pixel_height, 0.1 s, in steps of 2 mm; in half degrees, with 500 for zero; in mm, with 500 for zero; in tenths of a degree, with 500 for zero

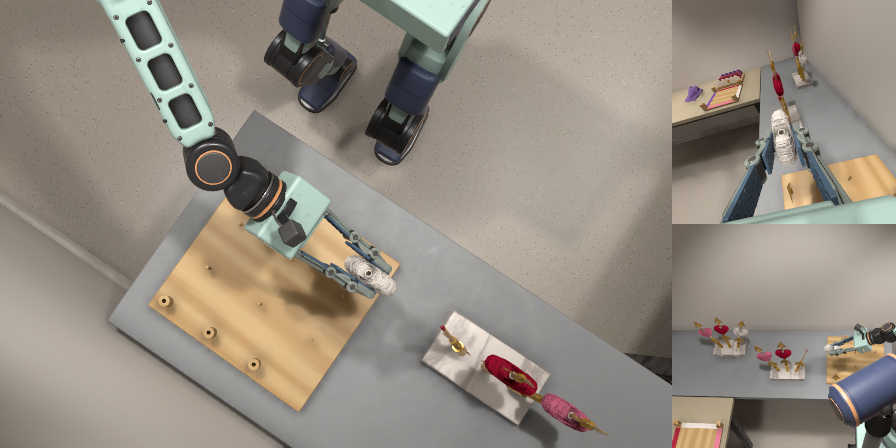R 48 1144 64, 72 50 -48, -56 0 -83, 28. Base. Camera 2158, 0 99 12, 100 0 0

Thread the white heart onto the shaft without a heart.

R375264514497499495495 B500500500
